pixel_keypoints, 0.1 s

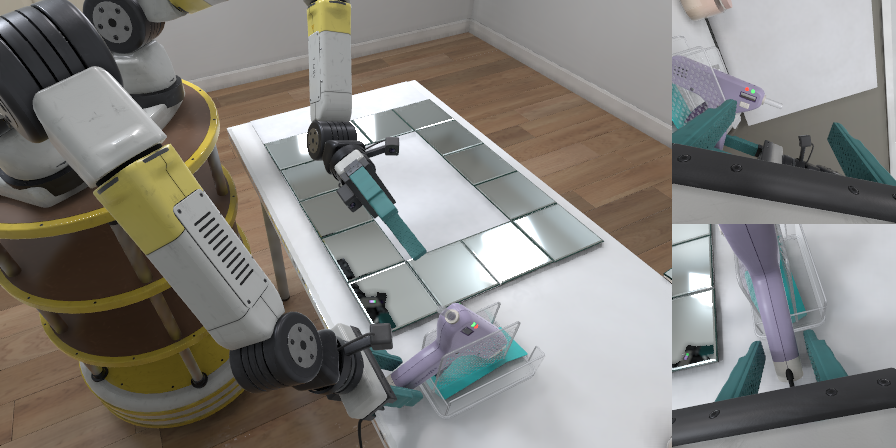R 97 229 657, 61 36 71, 40 63 -66, 48. L 96 11 647, 40 63 -67, -47 -49 -74, 110. Camera 676, -3 -71 -70

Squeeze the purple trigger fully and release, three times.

R497709445 L528440500
